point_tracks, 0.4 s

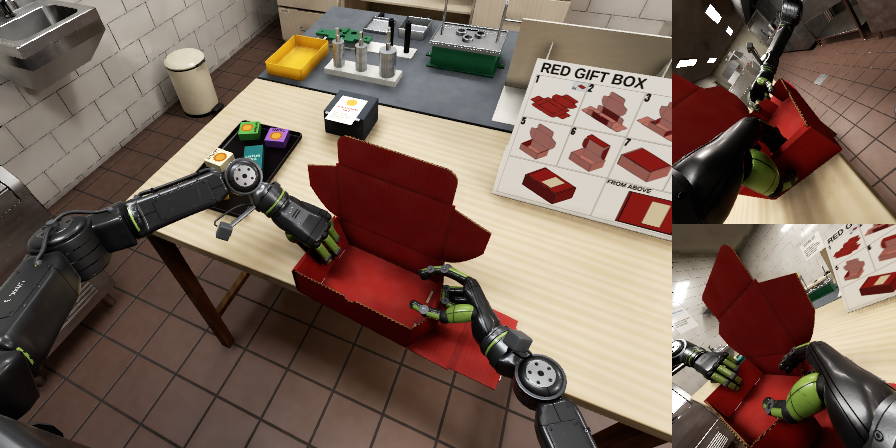R 156 122 704, -86 -8 50, 35 -81 47, 48, tips 24 17 125, 23 80 125, 9 81 125, -10 41 65, -22 39 58. L -30 64 799, 33 57 75, -80 -25 54, 20, tips 15 -25 124, 23 -61 123, 6 -59 122, -11 -47 65, -21 -39 55. Base. Camera 1549, -5 -63 -77
0: (492.9, 302.7, 0.644)
1: (417.0, 308.2, 0.688)
2: (426.2, 274.2, 0.721)
3: (0.024, 0.017, 0.125)
4: (0.023, 0.080, 0.125)
5: (0.009, 0.081, 0.125)
6: (-0.010, 0.041, 0.065)
7: (-0.022, 0.039, 0.058)
10: (296.9, 220.6, 0.709)
11: (312.9, 251.7, 0.810)
12: (328.2, 257.4, 0.788)
13: (0.015, -0.025, 0.124)
14: (0.023, -0.061, 0.123)
15: (0.006, -0.059, 0.122)
16: (-0.011, -0.047, 0.065)
17: (-0.021, -0.039, 0.055)
base: (0.000, 0.000, 0.000)

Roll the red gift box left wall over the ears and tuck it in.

0: (491.4, 307.2, 0.653)
1: (416.2, 312.4, 0.695)
2: (426.0, 277.7, 0.730)
3: (0.015, 0.014, 0.125)
4: (0.023, 0.079, 0.125)
5: (0.006, 0.080, 0.126)
7: (-0.022, 0.040, 0.058)
10: (295.1, 222.4, 0.717)
11: (314.8, 255.0, 0.812)
12: (323.4, 258.0, 0.800)
13: (0.018, -0.060, 0.111)
14: (0.022, -0.057, 0.122)
15: (0.006, -0.055, 0.121)
16: (-0.010, -0.046, 0.061)
17: (-0.021, -0.041, 0.052)
